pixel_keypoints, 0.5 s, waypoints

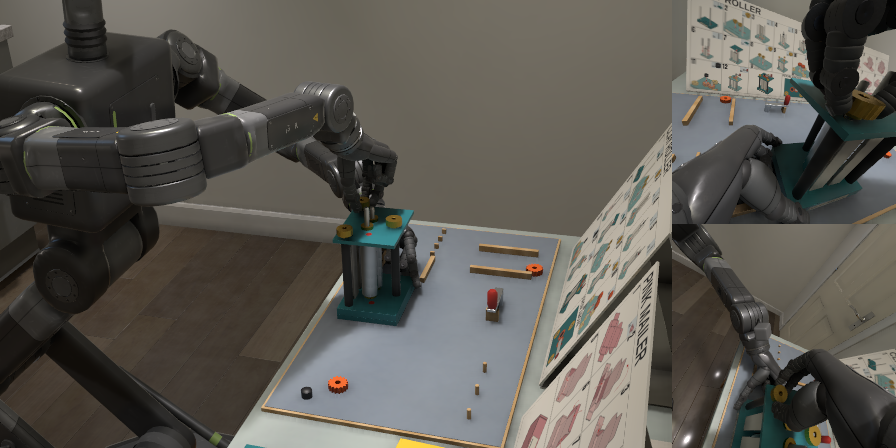R 44 -38 1519, 5 89 45, 62 -38 69, 17, tips 14 30 124, 24 64 126, 6 60 125, -10 43 56, -22 42 51. L 83 91 1580, -19 91 -37, -95 -8 30, 68, tips 16 9 124, 16 -103 125, 6 -45 63, -10 -43 56, -22 -42 51. Base. Camera 821, -6 -89 -45

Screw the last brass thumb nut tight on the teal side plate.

R522361500518464509532463492t501511497i499493498m501495498r500500500l501499500 L560485500527577499568584502t502472503i499521504m500501500r500500500l501501501 B500500500
